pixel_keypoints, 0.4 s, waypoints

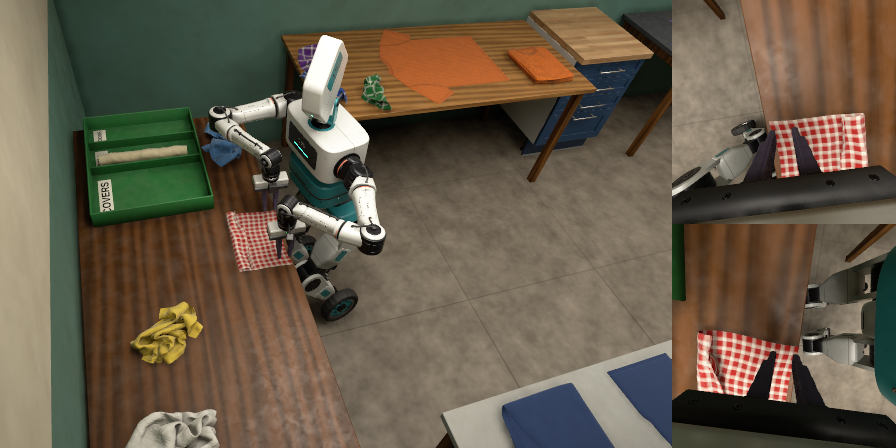R -264 -68 2108, -12 65 75, 95 -15 29, 29. L -191 110 1961, -12 66 74, -94 15 -29, 29. Base. Camera 1606, 12 -66 -74

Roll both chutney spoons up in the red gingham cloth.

R435451514428483514440481513 L450522516442553515455550515 B500500500
